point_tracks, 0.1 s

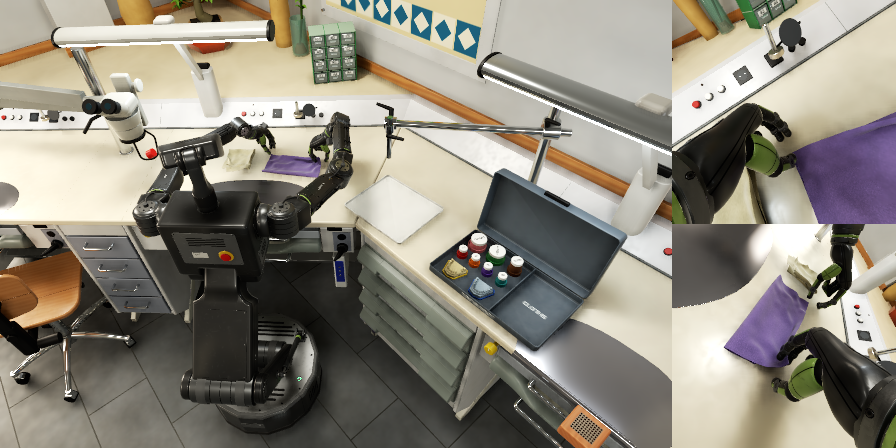R -66 -284 1968, 11 66 74, -96 -12 25, 29, tips 15 25 124, 24 69 125, 6 69 125, -10 40 66, -21 39 59. L -298 -341 2039, 32 69 65, -24 72 -65, 27, tips 15 -26 124, 24 -67 125, 6 -68 125, -10 -40 66, -21 -39 60. Base. Camera 1235, -6 -70 -71
0: (316.0, 136.0, 1.879)
1: (325.2, 158.6, 1.962)
2: (314.7, 157.7, 1.974)
3: (0.015, 0.025, 0.124)
4: (0.024, 0.069, 0.125)
5: (0.006, 0.069, 0.125)
6: (-0.010, 0.040, 0.066)
7: (-0.021, 0.039, 0.059)
10: (258.1, 125.9, 1.961)
11: (267.7, 151.0, 2.023)
12: (271.2, 144.8, 2.054)
13: (0.015, -0.026, 0.124)
14: (0.024, -0.067, 0.125)
15: (0.006, -0.068, 0.125)
16: (-0.010, -0.040, 0.066)
17: (-0.021, -0.039, 0.060)
base: (0.000, 0.000, 0.000)

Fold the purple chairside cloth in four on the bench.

0: (316.2, 131.7, 1.865)
1: (325.3, 155.0, 1.947)
2: (313.8, 153.8, 1.960)
3: (0.015, 0.022, 0.124)
4: (0.024, 0.071, 0.125)
5: (0.006, 0.071, 0.125)
10: (256.4, 122.1, 1.944)
11: (266.7, 147.1, 2.011)
12: (270.1, 140.3, 2.040)
14: (0.024, -0.068, 0.125)
17: (-0.021, -0.040, 0.059)
